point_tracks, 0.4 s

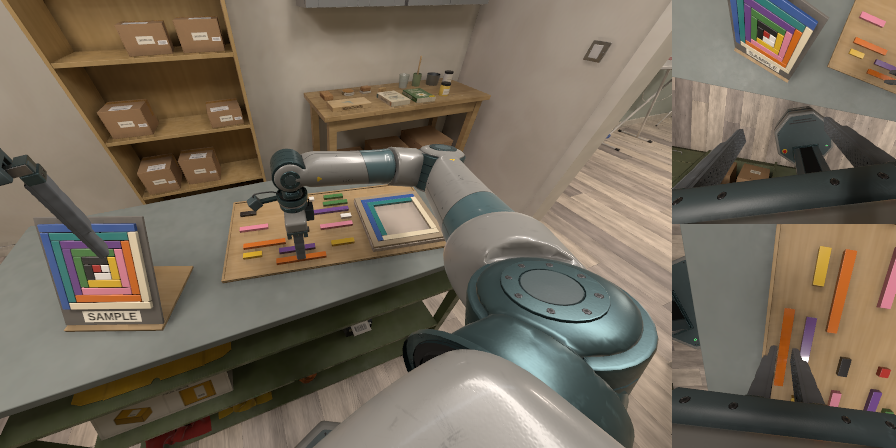R -99 74 694, 0 72 70, -19 -68 70, 23. L -376 62 304, 0 72 69, 77 -44 46, 128. Base. Head -40 44. Camera 1440, 0 -72 -69
0: (294.8, 218.2, 0.611)
1: (300.3, 255.4, 0.679)
2: (298.9, 243.9, 0.709)
10: (-86.5, 195.4, 0.221)
11: (101.3, 244.3, 0.338)
12: (-62.2, 309.7, 0.270)
base: (0.000, 0.000, 0.000)
head: (-0.692, 0.765)

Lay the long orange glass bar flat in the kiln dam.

0: (295.2, 221.4, 0.617)
1: (300.5, 258.0, 0.685)
2: (299.1, 246.4, 0.715)
10: (-87.0, 195.6, 0.221)
11: (101.1, 244.4, 0.338)
12: (-62.4, 309.9, 0.270)
